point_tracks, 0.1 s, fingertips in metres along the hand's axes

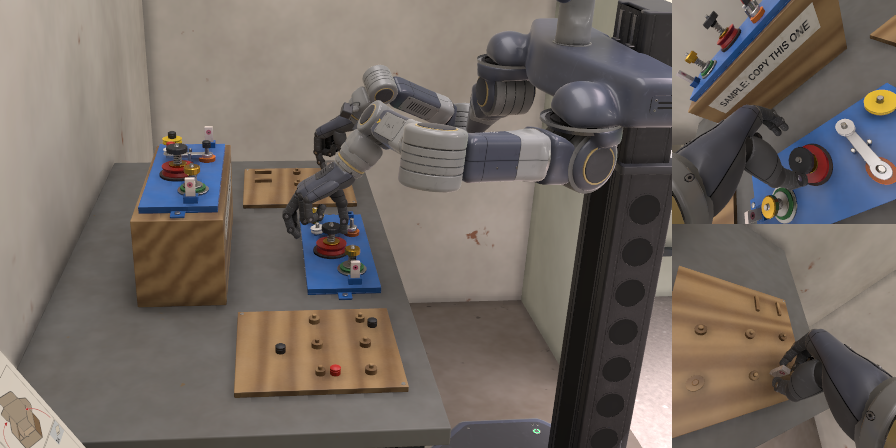R -13 -135 1964, -2 92 40, -87 -21 45, 10, tips 15 30 124, 15 65 125, 7 44 74, -10 40 66, -22 39 60. L -36 10 1569, -2 92 40, 100 -1 6, 72, tips 21 3 124, 24 -84 125, 6 -84 125, -10 -41 66, -21 -39 59. Base. Camera 693, 2 -92 -40
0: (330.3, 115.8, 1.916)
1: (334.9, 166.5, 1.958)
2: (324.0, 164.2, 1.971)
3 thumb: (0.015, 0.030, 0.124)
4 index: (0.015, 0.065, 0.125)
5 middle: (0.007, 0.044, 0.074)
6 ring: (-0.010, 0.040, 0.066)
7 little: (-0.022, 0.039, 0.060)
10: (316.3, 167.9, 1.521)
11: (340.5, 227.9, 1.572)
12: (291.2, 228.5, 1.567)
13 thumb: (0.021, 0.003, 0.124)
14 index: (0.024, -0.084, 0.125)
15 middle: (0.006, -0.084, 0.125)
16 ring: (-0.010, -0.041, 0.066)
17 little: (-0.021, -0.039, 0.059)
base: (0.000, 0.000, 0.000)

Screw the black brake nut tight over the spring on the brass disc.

0: (330.0, 116.1, 1.917)
1: (334.7, 166.7, 1.958)
2: (323.8, 164.4, 1.972)
3 thumb: (0.015, 0.030, 0.125)
4 index: (0.015, 0.064, 0.125)
10: (304.6, 166.4, 1.525)
11: (325.7, 226.5, 1.575)
12: (282.9, 226.9, 1.570)
13 thumb: (0.011, -0.010, 0.124)
14 index: (0.024, -0.085, 0.125)
